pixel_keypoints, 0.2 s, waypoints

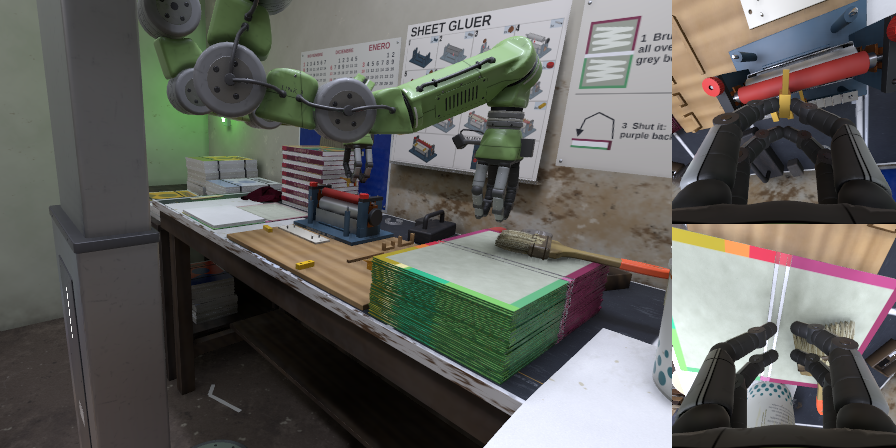R 288 -23 753, -5 97 24, 61 -16 78, 14, tips 18 -15 147, 18 15 147, -18 15 146, -18 -15 146. L 62 -134 1206, -2 99 12, -39 -12 91, 7, tips 18 12 146, 18 -11 146, -18 -6 144, -18 5 144. Base. Camera 1185, 5 -97 -25

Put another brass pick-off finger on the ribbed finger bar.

R663381500651482503657479497t500500500i500500500m500500500r500500500 L518376548517435543521435552t500487494i500518492m500514493r500486493 B500500500
